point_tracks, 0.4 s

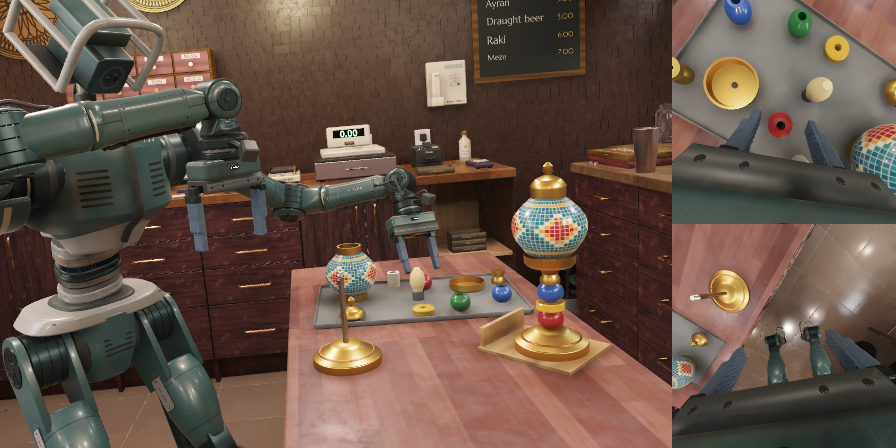R -163 17 969, 8 98 18, -64 19 -74, 110. L 197 96 1416, 20 94 -26, -95 13 -29, 62. Base. Camera 430, -8 -98 -18
0: (222.2, 157.8, 0.947)
1: (261.2, 225.8, 1.017)
2: (197.9, 243.0, 0.920)
10: (408.6, 215.7, 1.447)
11: (404.5, 267.4, 1.404)
12: (436.9, 262.2, 1.427)
base: (0.000, 0.000, 0.000)

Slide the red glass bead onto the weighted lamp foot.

10: (409.9, 227.9, 1.454)
11: (405.8, 279.7, 1.411)
12: (438.1, 274.4, 1.434)
